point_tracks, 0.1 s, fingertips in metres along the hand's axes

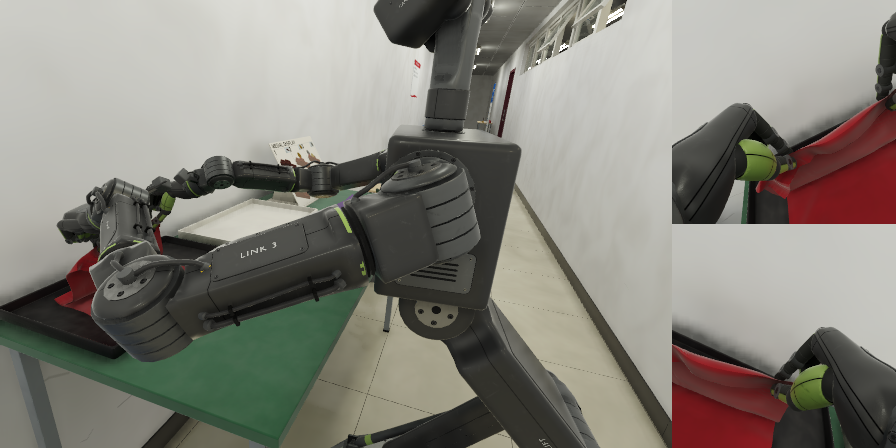R -465 -6 893, -47 86 17, -85 -50 16, 0, tips 15 36 125, 16 52 126, 6 45 63, -10 43 56, -22 42 51. L -497 44 747, -30 72 63, 86 49 -16, 0, tips 15 -40 126, 16 -54 126, 7 -45 63, -10 -43 56, -22 -42 51. Base. Camera 1235, 6 -94 -33
0: (168.2, 178.1, 0.872)
1: (152.5, 222.5, 0.891)
2: (146.4, 218.6, 0.895)
3 thumb: (0.015, 0.036, 0.125)
4 index: (0.016, 0.052, 0.126)
5 middle: (0.006, 0.045, 0.063)
6 ring: (-0.010, 0.043, 0.056)
7 little: (-0.022, 0.042, 0.051)
10: (89.9, 200.7, 0.671)
11: (101.3, 246.5, 0.745)
12: (94.1, 241.7, 0.748)
13 thumb: (0.015, -0.040, 0.126)
14 index: (0.016, -0.054, 0.126)
15 middle: (0.007, -0.045, 0.063)
16 ring: (-0.010, -0.043, 0.056)
17 little: (-0.022, -0.042, 0.051)
base: (0.000, 0.000, 0.000)

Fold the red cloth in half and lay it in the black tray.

0: (162.6, 171.6, 0.871)
1: (144.3, 214.5, 0.892)
2: (138.3, 210.1, 0.895)
3 thumb: (0.016, 0.052, 0.120)
4 index: (0.019, 0.038, 0.121)
5 middle: (0.006, 0.044, 0.063)
6 ring: (-0.011, 0.042, 0.056)
7 little: (-0.021, 0.041, 0.051)
10: (81.1, 192.5, 0.670)
11: (90.3, 237.4, 0.746)
12: (83.3, 232.1, 0.748)
13 thumb: (0.016, -0.057, 0.120)
14 index: (0.019, -0.036, 0.120)
17 little: (-0.021, -0.041, 0.051)
